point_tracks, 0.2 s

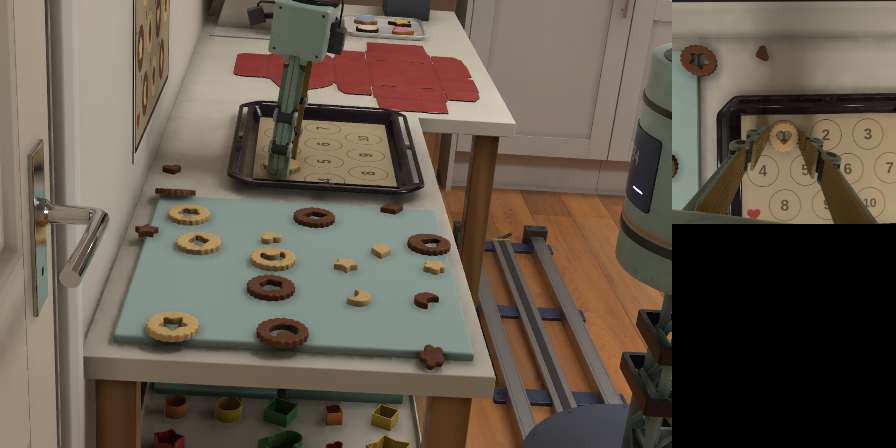R -80 -111 1719, -17 90 39, 13 -38 92, 61. Camera 1399, 7 -92 -39
0: (295.3, 75.8, 1.671)
1: (278.1, 158.9, 1.682)
2: (287.4, 142.3, 1.756)

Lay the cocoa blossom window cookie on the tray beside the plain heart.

0: (296.3, 69.7, 1.666)
1: (278.4, 154.1, 1.672)
2: (288.7, 135.8, 1.754)
